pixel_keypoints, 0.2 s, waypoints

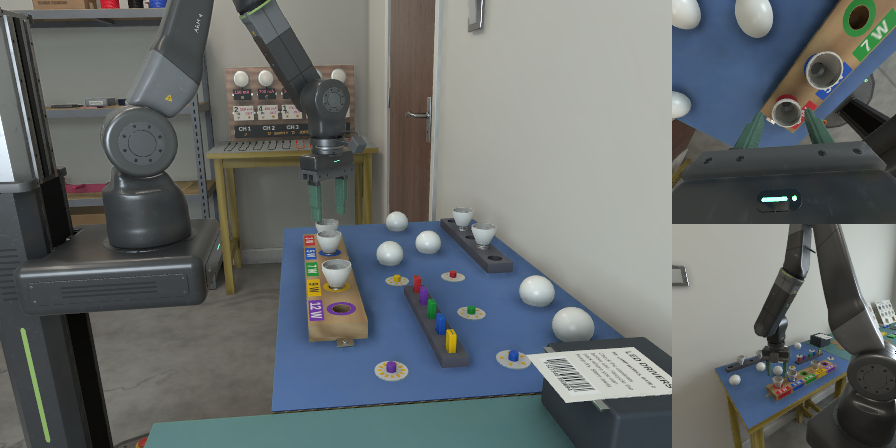R -14 -26 1002, 2 96 29, -69 23 -69, 58. Base. Camera 1148, -2 -96 -29

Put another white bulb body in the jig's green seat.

R503376501517458500492469500 B500500500
